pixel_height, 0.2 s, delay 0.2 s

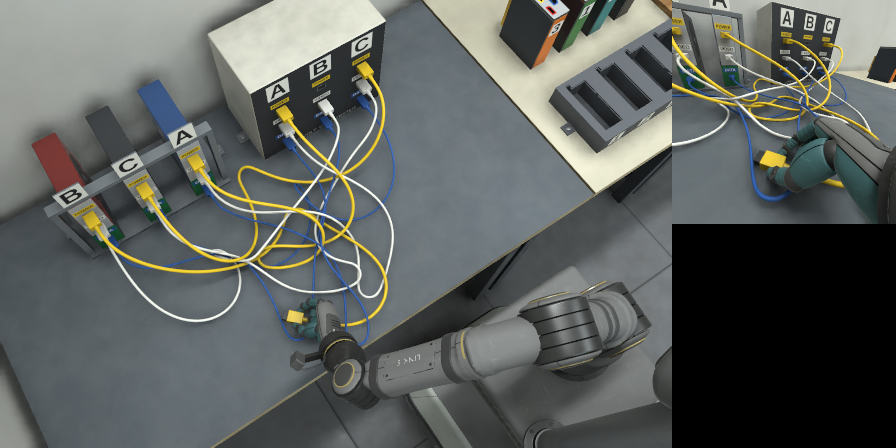R -69 1115 276, -62 77 16, 25 1 97, 6, tips 13 27 104, 14 54 105, 6 37 57. Base. Camera 1127, 0 92 38, 100 0 0

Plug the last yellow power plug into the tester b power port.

R299314023500501500494t503528487i504473487m500500497
